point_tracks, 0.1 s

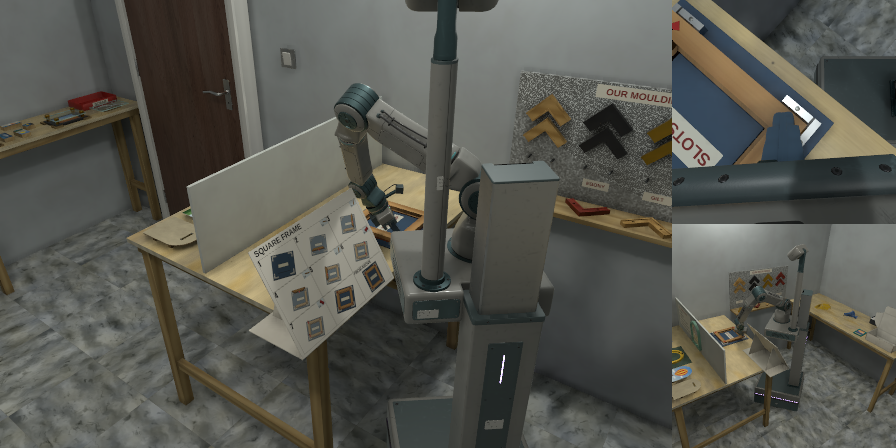R 207 32 1806, 56 68 47, 14 48 -86, 0. Base. Camera 972, -4 -87 -50
0: (379.1, 207.2, 1.749)
1: (397.6, 231.2, 1.815)
2: (399.0, 234.2, 1.797)
base: (0.000, 0.000, 0.000)

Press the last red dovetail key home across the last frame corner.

0: (379.1, 207.2, 1.749)
1: (397.5, 231.2, 1.815)
2: (399.0, 234.3, 1.797)
